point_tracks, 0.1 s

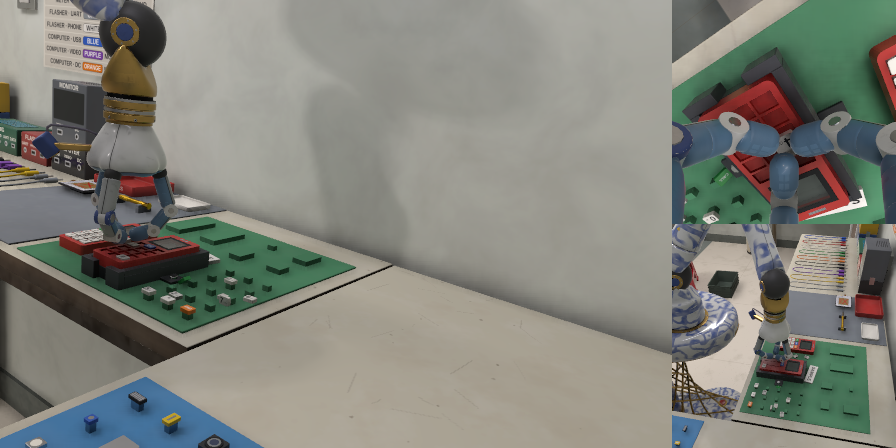R -270 20 706, -13 96 23, 8 -22 97, 9, tips 0 -12 133, 11 7 133, -11 7 133. Base. Camera 1122, 13 -96 -24
0: (127.4, 145.2, 0.678)
1: (118.1, 241.8, 0.692)
2: (128.6, 236.0, 0.720)
3: (0.000, -0.012, 0.133)
4: (0.011, 0.007, 0.133)
5: (-0.011, 0.007, 0.133)
base: (0.000, 0.000, 0.000)

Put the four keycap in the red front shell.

0: (127.9, 151.0, 0.681)
1: (120.2, 246.1, 0.699)
2: (127.3, 242.0, 0.719)
3: (0.000, -0.006, 0.129)
4: (0.002, 0.002, 0.126)
5: (-0.002, 0.002, 0.125)
